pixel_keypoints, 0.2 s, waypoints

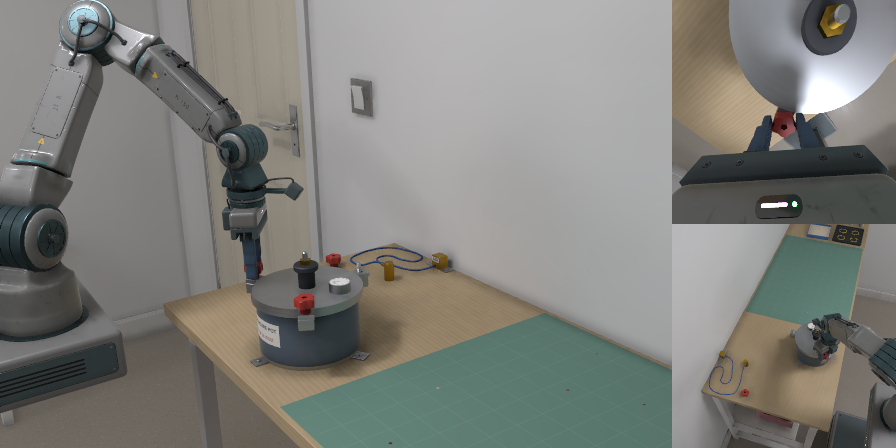R -149 79 1423, 6 95 31, -7 31 -95, 33. Camera 645, -5 -95 -31

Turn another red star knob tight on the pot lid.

R412469500419558497415570504
